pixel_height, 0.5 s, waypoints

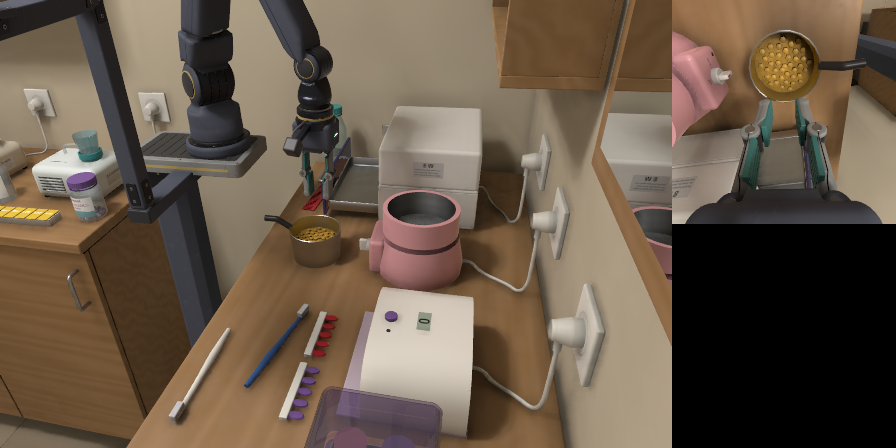R -52 429 847, -3 100 2, -94 -3 34, 24. Camera 568, -2 51 86, 100 4 0

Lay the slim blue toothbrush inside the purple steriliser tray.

R282249136498508498500
